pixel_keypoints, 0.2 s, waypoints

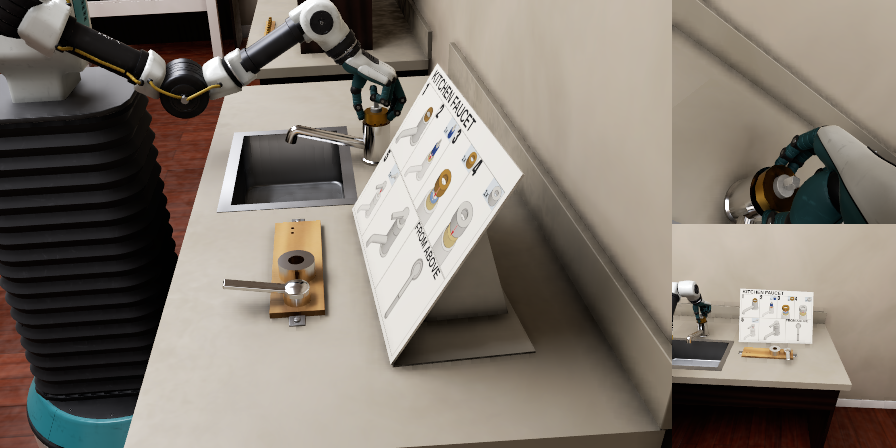R 84 -226 1382, 4 86 51, 100 -3 -3, 43, tips 14 16 124, 24 74 126, 7 73 125, -9 40 59, -21 40 54. Base. Camera 608, -4 -86 -50

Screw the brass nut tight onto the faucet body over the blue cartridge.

R539246501529331508550336493t502515497i499493499m500491498r500500499l500501499 B500500500
